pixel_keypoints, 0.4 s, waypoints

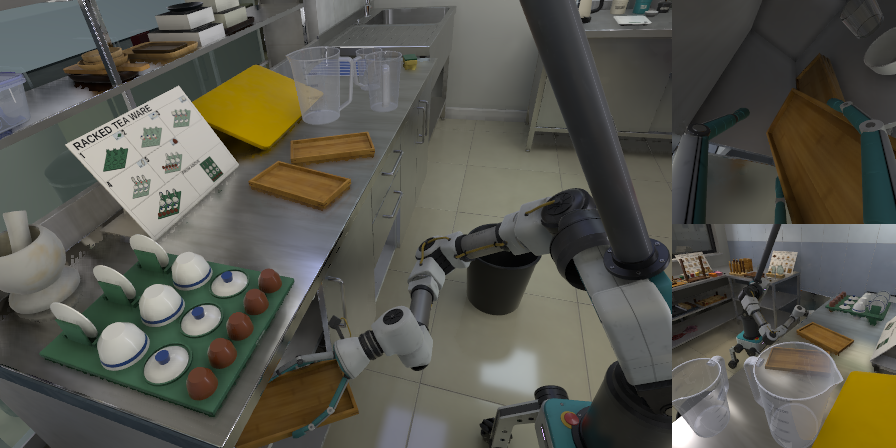R -115 367 883, -87 49 4, 41 67 62, 144, tips 0 -67 204, 76 36 202, -76 36 201. Base. Camera 1475, -9 -80 -59

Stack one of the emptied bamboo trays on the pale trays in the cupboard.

R427750507367727574402781537t500500500i473493504m526493504 B500500500
